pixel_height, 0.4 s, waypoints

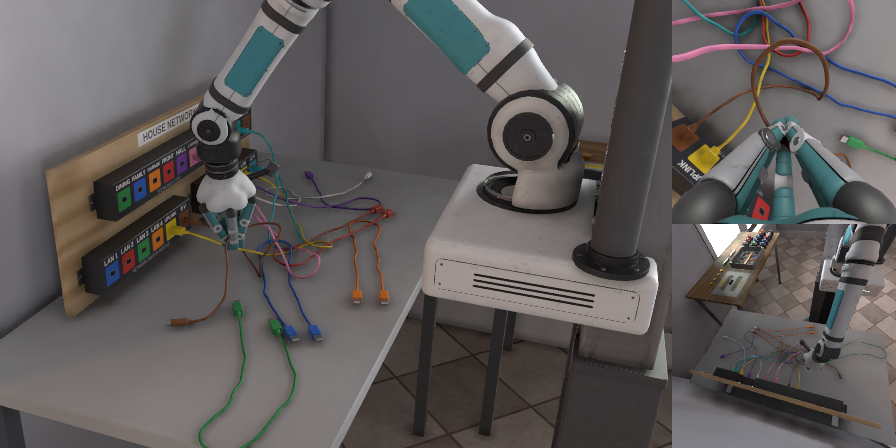R -177 625 1296, 8 98 19, -36 21 -91, 1, tips 0 -5 149, 9 -1 151, 4 8 151, -7 9 152, -9 -2 151. Base. Camera 707, 1 41 91, 100 -3 0

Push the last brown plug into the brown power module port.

R230247066492500503542t500472499i524491497m516519497r486520497l477492497 B500500500
